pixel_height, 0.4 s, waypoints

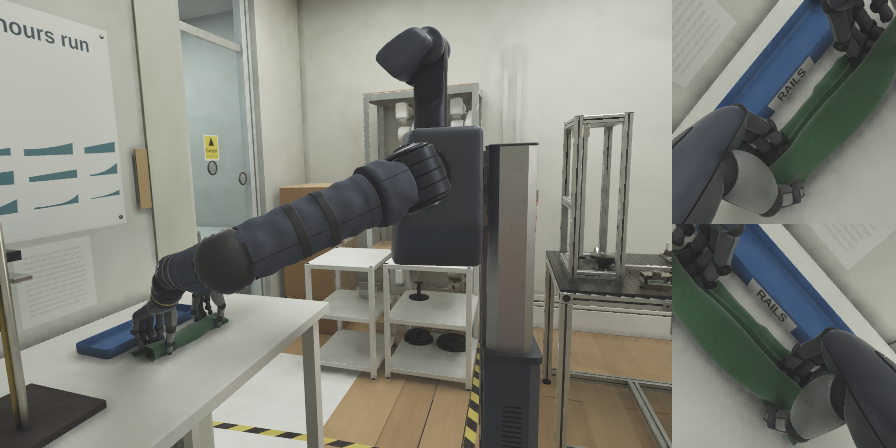R -348 405 1098, -3 100 2, -99 -3 16, 26, tips 15 24 125, 21 66 126, 4 64 125, -12 65 122, -28 63 109. L -411 404 956, -2 100 1, 75 2 -66, 25, tips 15 -25 125, 21 -67 126, 4 -62 126, -13 -64 122, -28 -64 109. Base. Camera 421, -1 14 99, 100 4 0

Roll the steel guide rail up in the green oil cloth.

R208322015500500500483t500503500i500497500m500492499r500492500l500492500 L163345016500500500483t501480495i499511497m501508497r500508500l501506500 B500500500
